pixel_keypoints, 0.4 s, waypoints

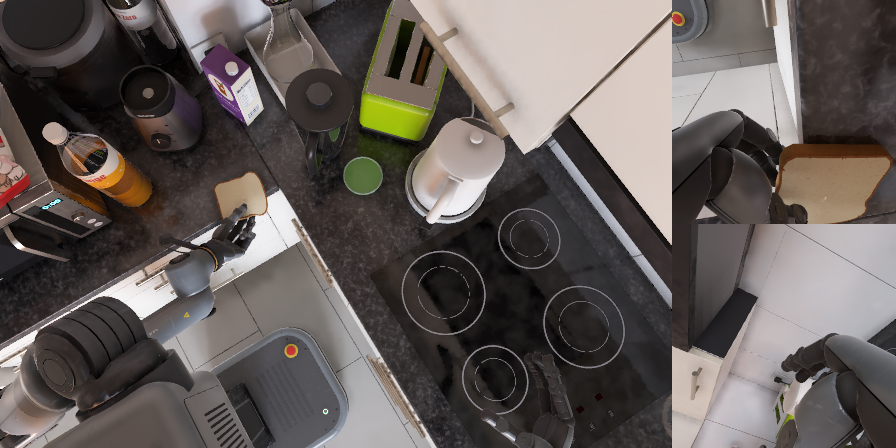R 259 236 685, -58 -81 2, 78 -55 30, 96, tips 17 -13 122, 29 106 124, 6 107 125, -18 107 121. L -215 -22 1132, 49 -81 32, -6 -40 -92, 29, tips 17 -23 124, 26 -70 124, 6 -67 125, -13 -40 67. Camera 1100, -1 -23 -97

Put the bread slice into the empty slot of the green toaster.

R729847500 L380547498406479503410488492t500492500i500506500m500507500r500500500
